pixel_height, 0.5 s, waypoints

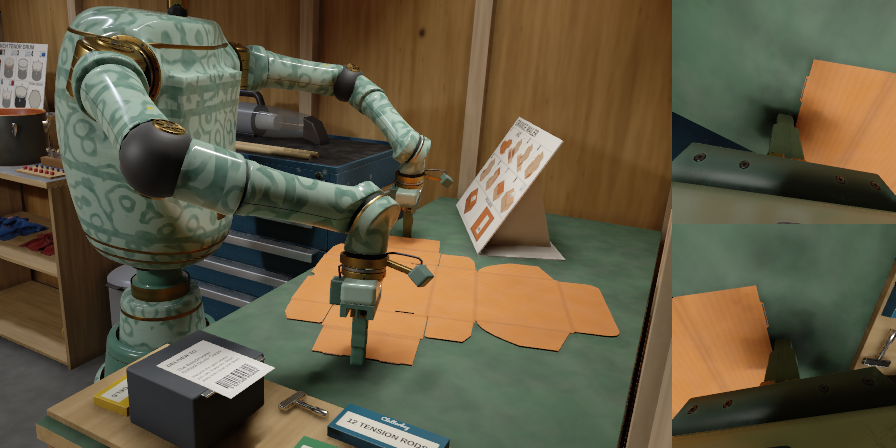R 46 437 775, -3 99 -14, -17 -14 -97, 0. L 187 437 1380, 3 99 12, -26 13 -96, 0. Base. Camera 450, 1 29 96, 100 -3 0

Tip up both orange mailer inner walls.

R358350015496500480500 L405232013495500480500 B500500500
